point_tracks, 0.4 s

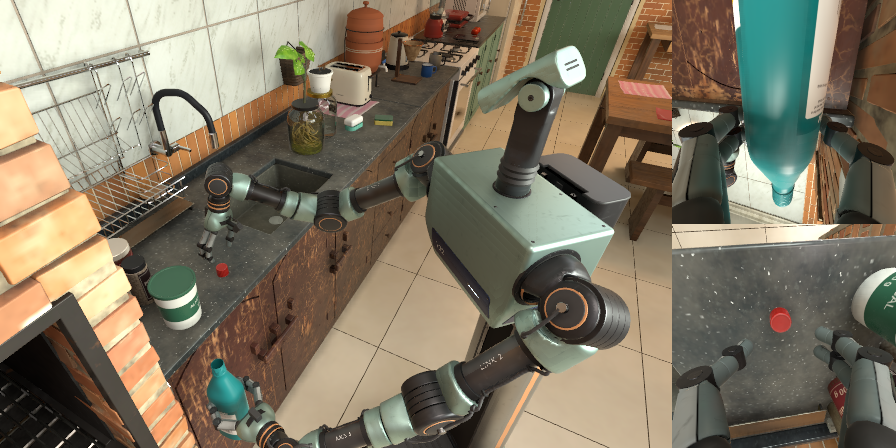R -342 75 1188, -16 81 56, -48 44 -76, 68, tips 0 -43 146, 12 42 147, -12 42 147. L -262 416 989, -73 -31 61, -68 42 -61, 66, tips 0 45 145, 12 -38 147, -12 -37 147. Camera 1025, 1 -79 -61
0: (217.9, 214.9, 1.120)
1: (228.0, 241.6, 1.221)
2: (207.2, 256.1, 1.154)
3: (0.000, -0.043, 0.146)
4: (0.012, 0.042, 0.147)
5: (-0.012, 0.042, 0.147)
10: (257.6, 423.9, 0.916)
11: (212.0, 406.0, 0.963)
12: (241.5, 382.4, 1.015)
13: (0.000, 0.045, 0.145)
14: (0.012, -0.038, 0.147)
15: (-0.012, -0.037, 0.147)

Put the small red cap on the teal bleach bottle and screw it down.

0: (215.6, 225.0, 1.138)
1: (227.6, 250.7, 1.236)
2: (210.2, 264.3, 1.181)
3: (0.000, -0.035, 0.146)
4: (0.012, 0.034, 0.147)
5: (-0.012, 0.034, 0.147)
10: (257.6, 423.7, 0.916)
11: (214.5, 403.6, 0.967)
12: (239.0, 384.0, 1.010)
13: (0.000, 0.019, 0.141)
14: (0.012, -0.019, 0.144)
15: (-0.012, -0.018, 0.144)
